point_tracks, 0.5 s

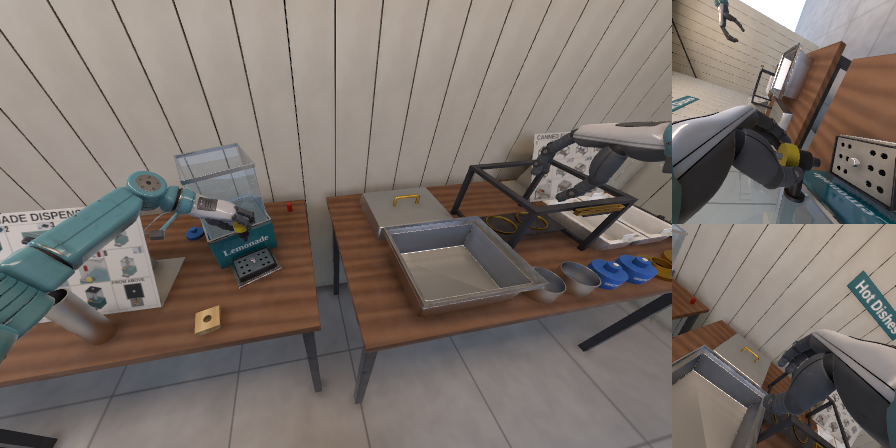R 389 -77 401, -5 53 85, -15 -84 52, 47, tips 15 16 125, 21 78 126, 4 78 125. L -276 7 642, 17 41 90, -98 14 12, 38, tips 15 -20 125, 21 -72 126, 4 -74 125. Base. Head 6 40. Camera 604, 0 -76 -65
0: (629.3, 117.9, 0.300)
1: (564.4, 194.5, 0.384)
2: (540.2, 166.7, 0.419)
3: (0.015, 0.016, 0.125)
4: (0.021, 0.078, 0.126)
5: (0.004, 0.078, 0.125)
10: (210.9, 205.5, 0.535)
11: (229.4, 227.0, 0.646)
12: (248.2, 224.1, 0.639)
13: (0.015, -0.020, 0.125)
14: (0.021, -0.072, 0.126)
15: (0.004, -0.074, 0.125)
base: (0.000, 0.000, 0.000)
head: (0.112, 0.704)

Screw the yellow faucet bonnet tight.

0: (629.5, 118.2, 0.300)
1: (564.6, 194.7, 0.384)
2: (540.3, 166.9, 0.419)
10: (225.2, 206.4, 0.534)
11: (229.6, 231.2, 0.634)
12: (250.0, 220.5, 0.652)
13: (0.015, -0.018, 0.125)
14: (0.021, -0.075, 0.126)
15: (0.004, -0.075, 0.125)
